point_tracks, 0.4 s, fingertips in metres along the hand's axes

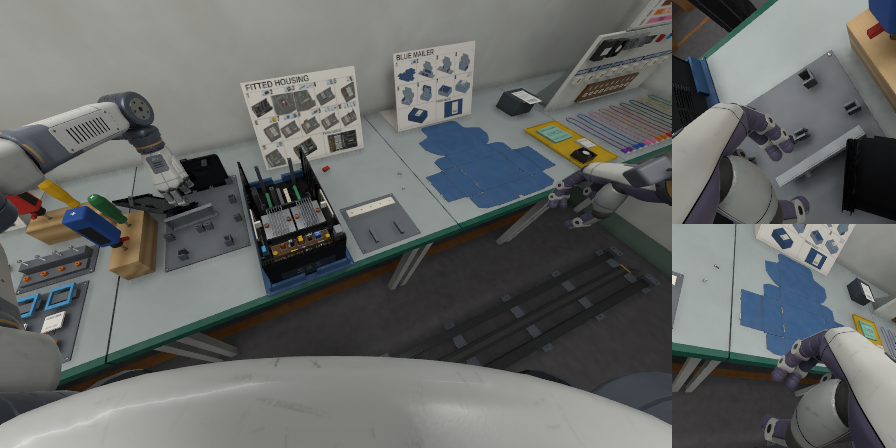R 430 -22 428, 1 58 82, 9 -81 57, 33, tips 15 23 124, 24 71 126, 7 71 125, -10 40 66, -21 39 59. L -454 -92 659, -16 30 94, -45 -87 20, 44, tips 15 -17 124, 23 -77 126, 6 -76 125, -10 -40 66, -22 -39 59. Base. Head 0 54. Camera 612, 0 -58 -81
0: (632.8, 159.8, 0.330)
1: (572.2, 222.8, 0.412)
2: (558.3, 200.5, 0.443)
3 thumb: (0.015, 0.023, 0.124)
4 index: (0.024, 0.071, 0.126)
5 middle: (0.007, 0.071, 0.125)
6 ring: (-0.010, 0.040, 0.066)
7 little: (-0.021, 0.039, 0.059)
10: (152.6, 169.4, 0.546)
11: (173.8, 181.7, 0.665)
12: (180.7, 200.4, 0.653)
13 thumb: (0.015, -0.017, 0.124)
14 index: (0.023, -0.077, 0.126)
15 middle: (0.006, -0.076, 0.125)
16 ring: (-0.010, -0.040, 0.066)
17 little: (-0.022, -0.039, 0.059)
base: (0.000, 0.000, 0.000)
head: (0.001, 0.949)

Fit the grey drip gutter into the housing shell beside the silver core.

0: (633.0, 159.8, 0.330)
1: (572.3, 222.9, 0.412)
2: (558.4, 200.6, 0.443)
10: (162.6, 188.4, 0.590)
11: (180.6, 196.7, 0.709)
12: (187.4, 214.5, 0.697)
15 middle: (0.007, -0.077, 0.126)
17 little: (-0.021, -0.039, 0.059)
head: (0.001, 0.948)
